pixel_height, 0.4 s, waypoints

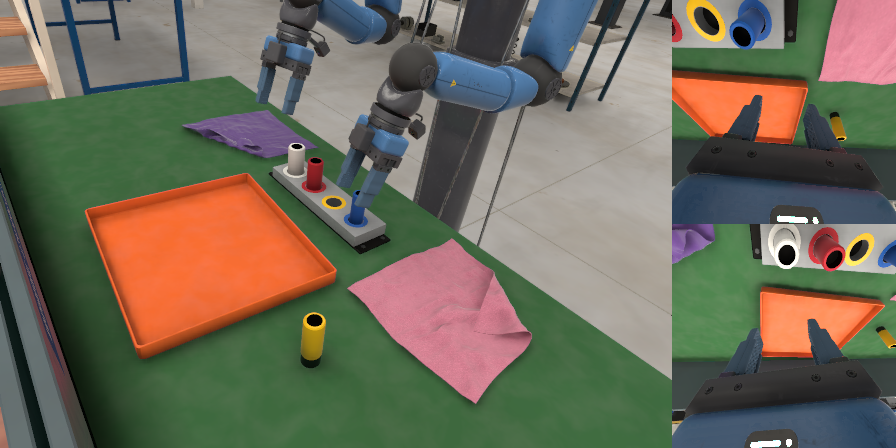R -91 360 891, -21 94 -28, 80 0 -60, 64. L 75 415 663, -30 94 -16, 46 -1 -89, 59. Base. Camera 569, 6 60 80, 99 -10 0

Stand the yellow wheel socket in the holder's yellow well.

R274101212500500500500 L337223183500476500500 B500500500
